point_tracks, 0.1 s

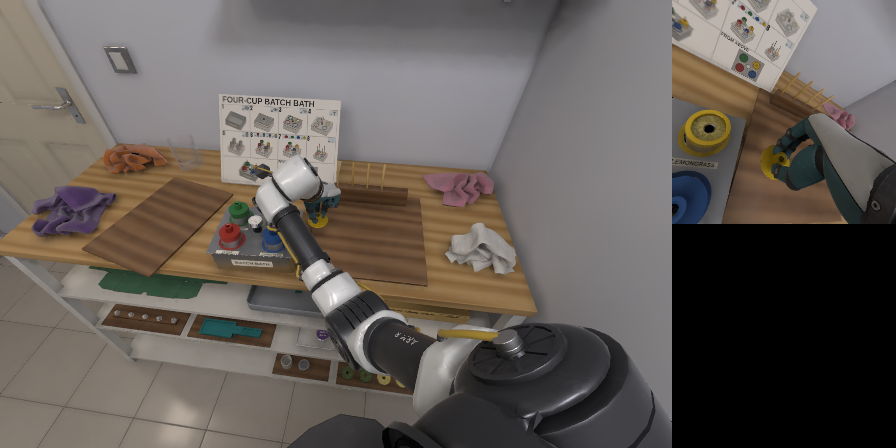R -47 -25 822, 0 71 70, 41 -64 65, 11, tips 15 29 124, 25 54 126, 6 55 125, -10 43 56, -22 41 51. Base. Head -37 45. Camera 695, 0 -71 -70
0: (315.3, 176.7, 0.737)
1: (314.8, 217.3, 0.812)
2: (320.0, 210.1, 0.831)
3: (0.015, 0.029, 0.124)
4: (0.025, 0.054, 0.126)
5: (0.006, 0.055, 0.125)
6: (-0.010, 0.043, 0.056)
7: (-0.022, 0.041, 0.051)
base: (0.000, 0.000, 0.000)
head: (-0.648, 0.779)

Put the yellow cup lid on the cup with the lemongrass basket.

0: (292.4, 166.9, 0.739)
1: (295.4, 207.1, 0.817)
2: (298.5, 202.4, 0.830)
3: (0.016, 0.043, 0.120)
4: (0.022, 0.047, 0.123)
5: (0.006, 0.049, 0.122)
7: (-0.022, 0.042, 0.051)
